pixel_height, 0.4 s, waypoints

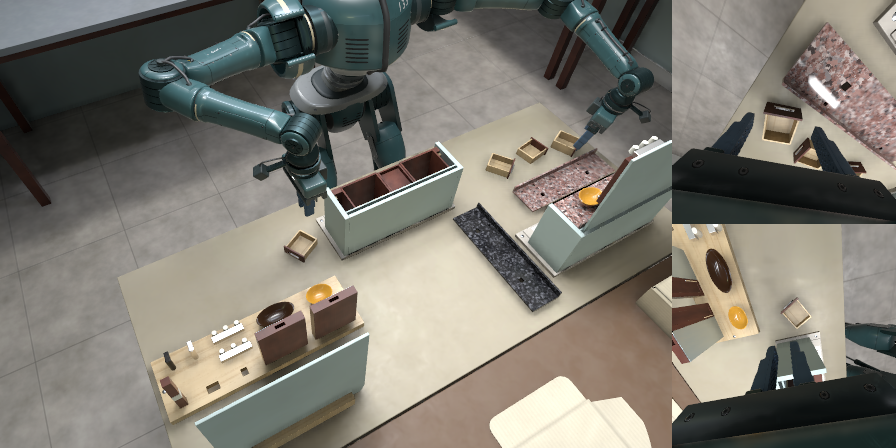R -63 828 655, 0 100 0, -48 0 88, 18. L 710 973 1026, -17 98 12, -60 -1 -80, 80. Base. Camera 1039, 0 81 59, 100 0 0

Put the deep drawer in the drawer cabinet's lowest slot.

R305205210500500500500 L582138053500500500500
